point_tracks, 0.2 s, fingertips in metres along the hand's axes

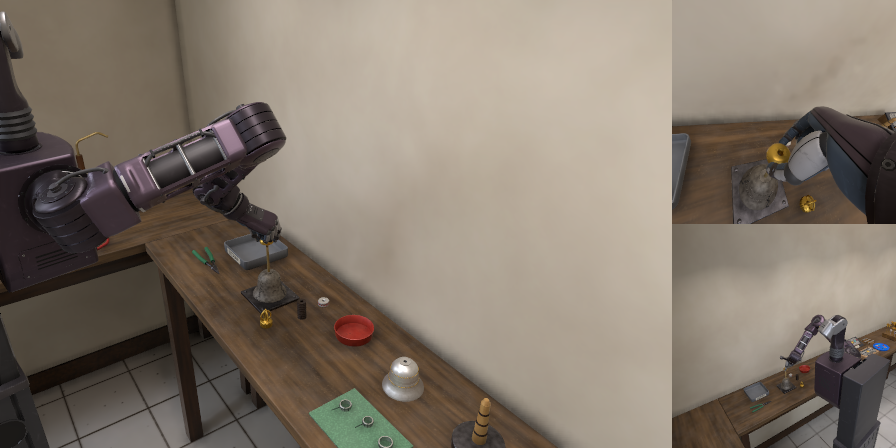R -165 34 1245, 2 67 74, 100 4 -6, 16, tips 13 19 104, 13 58 105, 6 37 55, -8 34 50, -18 33 45. Base. Camera 768, 1 -89 -46
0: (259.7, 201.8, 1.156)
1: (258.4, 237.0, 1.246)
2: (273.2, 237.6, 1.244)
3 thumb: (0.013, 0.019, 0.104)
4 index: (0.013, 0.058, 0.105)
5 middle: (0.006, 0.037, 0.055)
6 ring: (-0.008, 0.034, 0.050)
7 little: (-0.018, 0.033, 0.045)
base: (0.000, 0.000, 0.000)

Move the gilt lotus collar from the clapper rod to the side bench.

0: (257.0, 195.0, 1.153)
1: (258.7, 230.8, 1.242)
2: (267.5, 231.1, 1.241)
3 thumb: (0.014, 0.034, 0.100)
4 index: (0.015, 0.042, 0.101)
6 ring: (-0.008, 0.034, 0.049)
7 little: (-0.018, 0.033, 0.044)
